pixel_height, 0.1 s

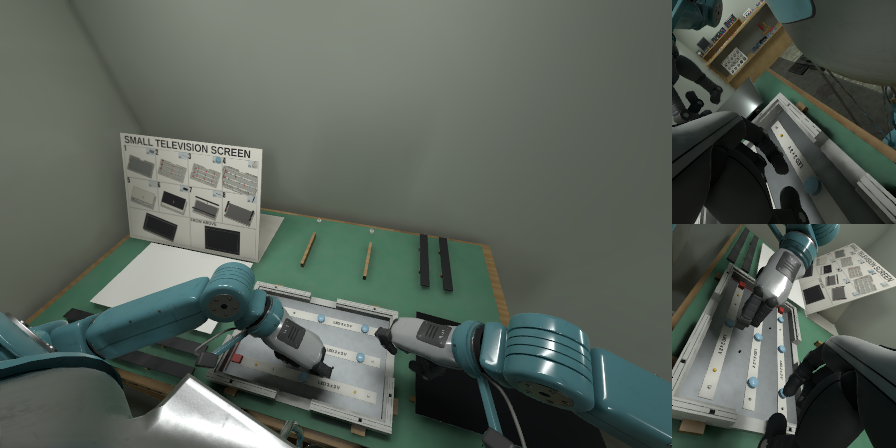R 114 460 143, -4 100 3, -78 -5 62, 12, tips 18 28 106, 18 66 108, 6 44 74. L -55 516 147, 5 100 -2, -95 5 30, 9, tips 17 -30 106, 20 -62 109, 7 -45 62. Base. Head 25 44. Camera 554, 0 69 72, 100 0 0

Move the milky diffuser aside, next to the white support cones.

R401358093t500500500i500501501m500500500 L317337067500485501504t500503501i499495500m500501506 B500500500
